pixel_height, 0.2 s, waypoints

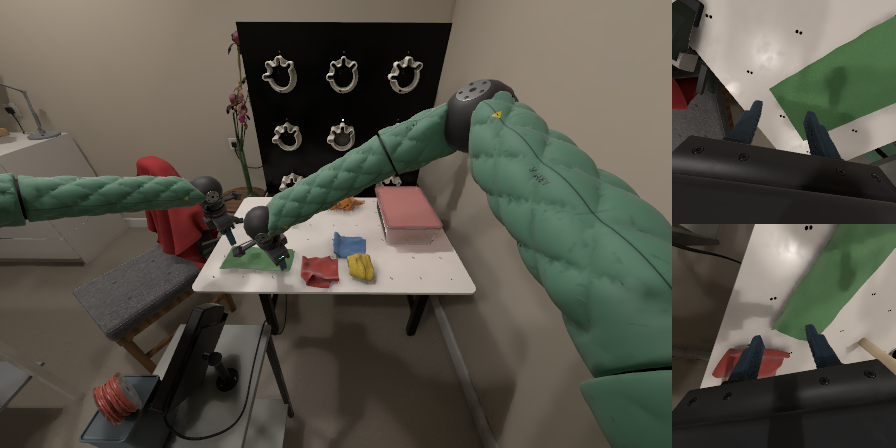R -186 556 555, -2 94 34, -67 -27 69, 56. L -382 557 671, 0 99 17, 66 13 -74, 56. Base. Head 2 36. Camera 636, 0 60 80, 100 0 0

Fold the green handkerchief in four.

R274258080501484493500 L231234078496482499500 B500500500 E500500
